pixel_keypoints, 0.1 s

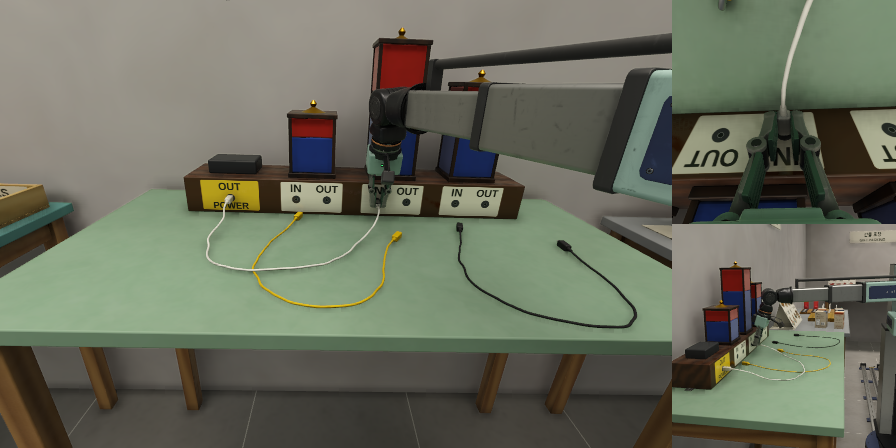R 102 -59 809, -3 77 64, -100 -2 -3, 13. Camera 310, 3 -92 -39

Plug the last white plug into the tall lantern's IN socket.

R546395513544461514536460514
